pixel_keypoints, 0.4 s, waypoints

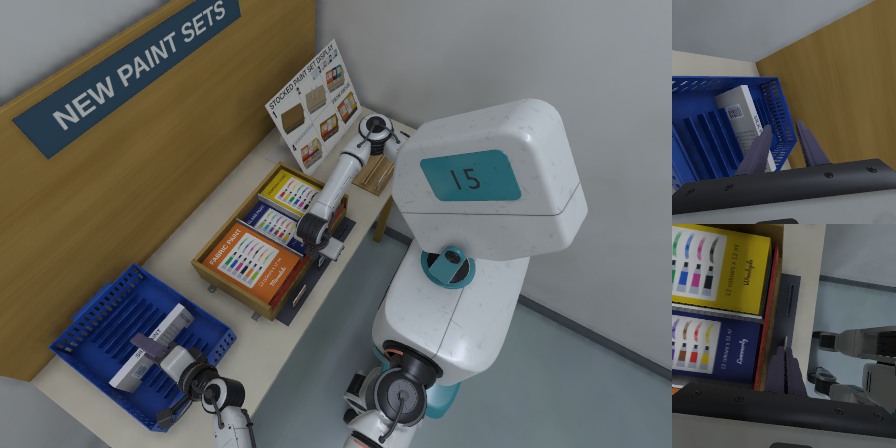R -33 88 1109, 9 30 95, 86 45 -22, 2. L -424 273 820, -83 -18 52, -22 -76 -61, 45. Base. Camera 1057, 5 -52 -85

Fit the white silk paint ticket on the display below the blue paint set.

R483527502486541501490544503 L343712500 B500500500
